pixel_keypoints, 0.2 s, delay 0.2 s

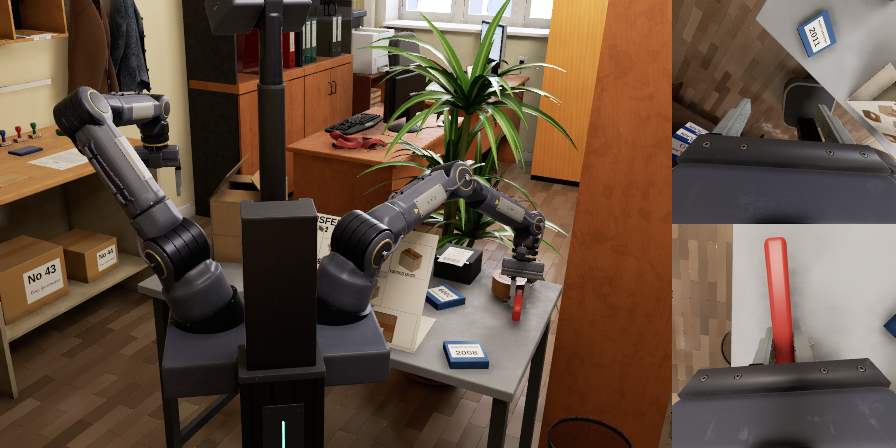R 505 219 1892, -12 99 4, -95 -13 28, 22. L -464 -85 1795, -2 93 37, 99 -4 15, 88. Base. Camera 932, 2 -93 -37

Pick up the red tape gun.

R687528489685592492678591488 L320383504351444508301454495 B500500500
